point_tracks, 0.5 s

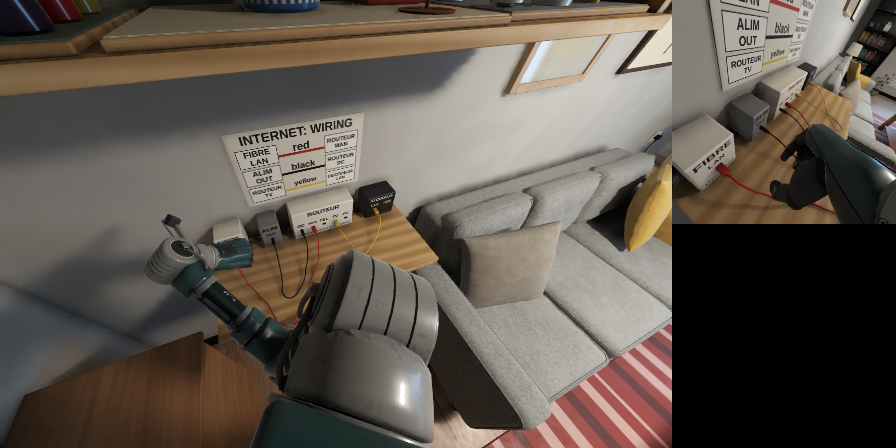R -283 99 656, -21 42 88, 83 -40 39, 18, tips 15 24 124, 15 70 126, 6 43 73, -10 41 65, -22 40 58. Base. Head -75 48. Camera 689, 0 -67 -74
0: (230.0, 242.8, 0.550)
1: (231.7, 259.7, 0.649)
2: (244.6, 253.7, 0.664)
3: (0.015, 0.024, 0.124)
4: (0.015, 0.070, 0.126)
5: (0.006, 0.043, 0.073)
6: (-0.010, 0.041, 0.065)
7: (-0.022, 0.040, 0.058)
base: (0.000, 0.000, 0.000)
head: (-1.309, 0.836)

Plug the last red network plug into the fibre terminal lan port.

0: (244.3, 248.0, 0.515)
1: (241.7, 268.2, 0.608)
2: (253.2, 259.1, 0.627)
4: (0.015, 0.070, 0.125)
5: (0.007, 0.043, 0.074)
6: (-0.010, 0.040, 0.065)
7: (-0.021, 0.039, 0.060)
